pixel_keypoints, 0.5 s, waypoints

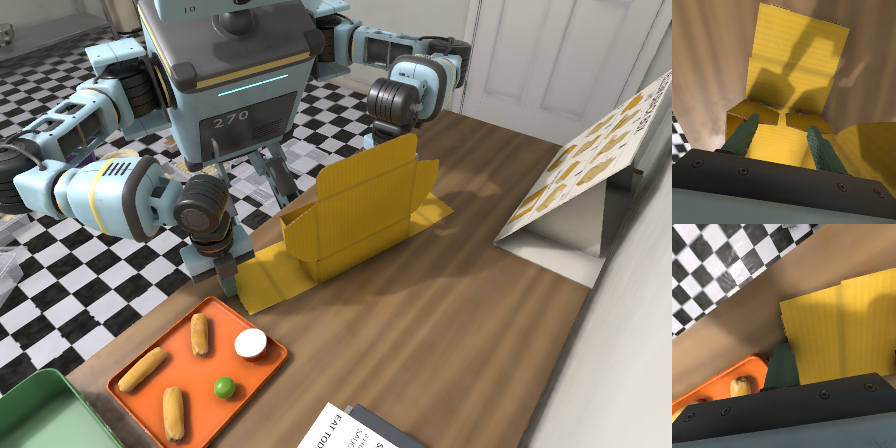R -199 121 796, 3 73 69, 84 -39 37, 0. L 106 -63 883, 4 72 69, 54 57 -62, 67. Base. Camera 642, -4 -73 -69

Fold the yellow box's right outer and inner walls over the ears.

R383501472392575475402568475 L553384505564474503536440507 B500500500
